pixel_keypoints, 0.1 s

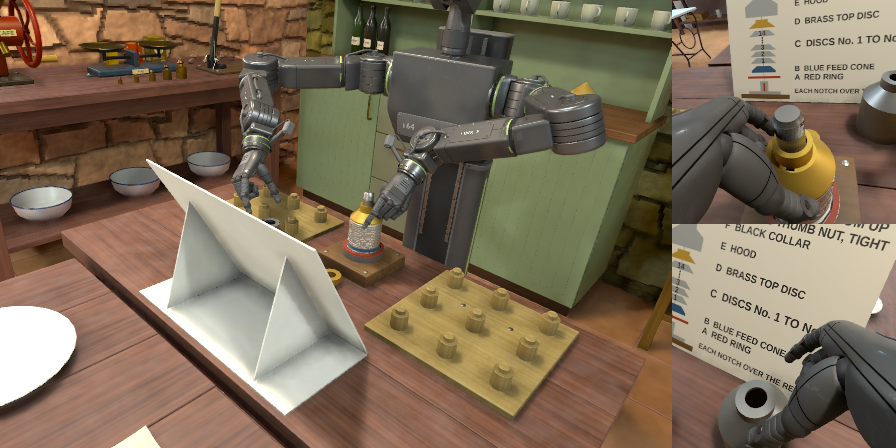R -154 -42 1051, 36 93 10, -60 31 -73, 48, tips 13 -3 105, 12 81 105, 6 36 62, -8 33 55, -18 33 50. L 73 -17 1083, -58 67 46, 21 -43 88, 44, tips 13 -1 105, 13 -78 106, 5 -37 53, -8 -36 47, -18 -35 43. Base. Camera 1346, 8 -89 -45

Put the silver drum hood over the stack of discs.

R411409502443482500422496504t500503500i500495500m500500500r500500499l500500500 L568428500535480494531494506t501485500i501516501m500500500r500501500l501501501 B500500500
